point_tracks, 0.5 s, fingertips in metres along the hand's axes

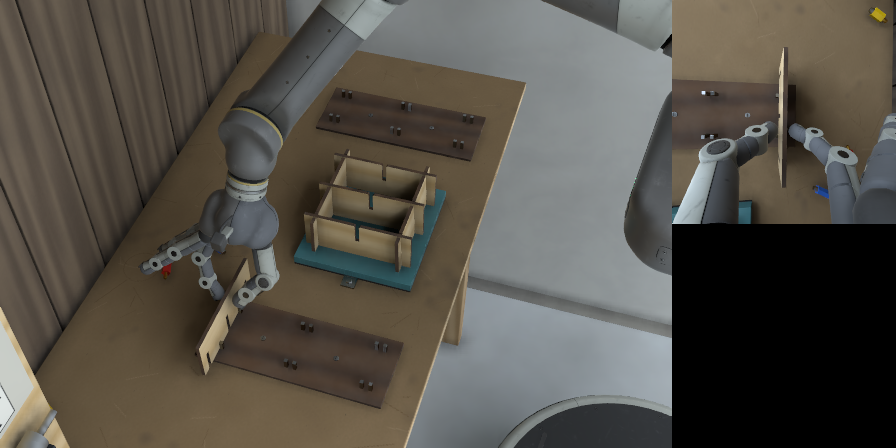R -164 102 1458, -19 85 49, -93 -32 19, 14, tips 0 -20 176, 30 125 157, 0 17 178, -30 125 157. Base. Camera 2083, -3 -67 -74
0: (238.9, 223.0, 1.399)
1: (238.0, 293.6, 1.455)
2: (217.9, 286.3, 1.461)
3 thumb: (0.000, -0.020, 0.176)
4 index: (0.030, 0.125, 0.157)
5 middle: (0.000, 0.017, 0.178)
6 ring: (-0.030, 0.125, 0.157)
base: (0.000, 0.000, 0.000)

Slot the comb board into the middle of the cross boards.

0: (239.5, 226.4, 1.404)
1: (234.3, 295.0, 1.461)
2: (222.4, 290.7, 1.465)
3 thumb: (0.000, -0.013, 0.176)
4 index: (0.030, 0.124, 0.157)
5 middle: (0.000, 0.008, 0.178)
6 ring: (-0.030, 0.124, 0.157)
